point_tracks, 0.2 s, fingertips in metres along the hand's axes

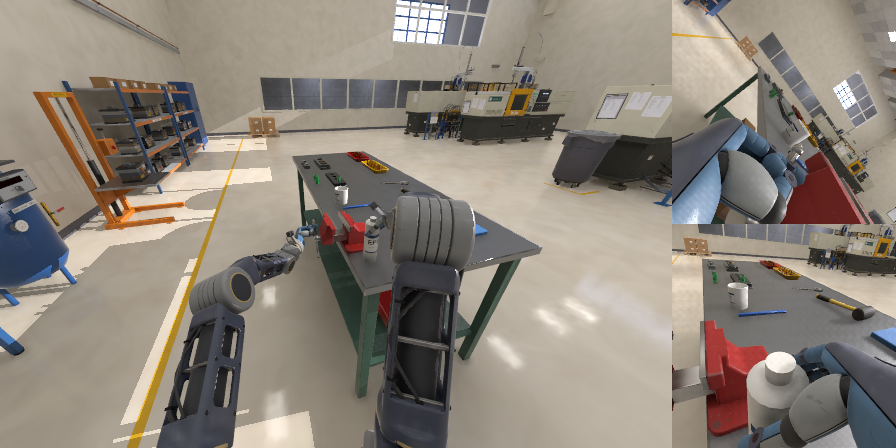R 135 17 834, -58 48 66, 49 -44 75, 74, tips 12 -4 105, 18 83 105, 3 82 105, -10 83 102. L -86 9 943, 84 -44 31, 47 33 -82, 0, tips 18 -37 68, 16 -31 100, 5 -37 62, -9 -34 55. Camera 574, 0 -87 -50
0: (395.8, 210.7, 0.755)
1: (366.5, 233.4, 0.798)
2: (375.8, 222.0, 0.869)
3 thumb: (0.012, -0.004, 0.105)
4 index: (0.018, 0.083, 0.105)
5 middle: (0.003, 0.082, 0.105)
6 ring: (-0.010, 0.083, 0.102)
10: (288.7, 238.2, 0.906)
11: (315.5, 225.9, 0.935)
12: (313.7, 224.3, 0.952)
13 thumb: (0.018, -0.037, 0.068)
14 index: (0.016, -0.031, 0.100)
15 middle: (0.005, -0.037, 0.062)
16 ring: (-0.009, -0.034, 0.055)

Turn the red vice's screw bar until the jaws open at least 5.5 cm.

0: (395.8, 210.7, 0.755)
1: (366.6, 233.5, 0.799)
2: (375.9, 222.1, 0.869)
3 thumb: (0.013, -0.004, 0.105)
4 index: (0.018, 0.082, 0.105)
6 ring: (-0.011, 0.084, 0.102)
10: (288.9, 243.2, 0.950)
11: (314.5, 231.4, 0.980)
12: (312.7, 229.8, 0.996)
13 thumb: (0.018, -0.038, 0.068)
14 index: (0.014, -0.041, 0.104)
15 middle: (0.005, -0.036, 0.063)
16 ring: (-0.008, -0.033, 0.056)
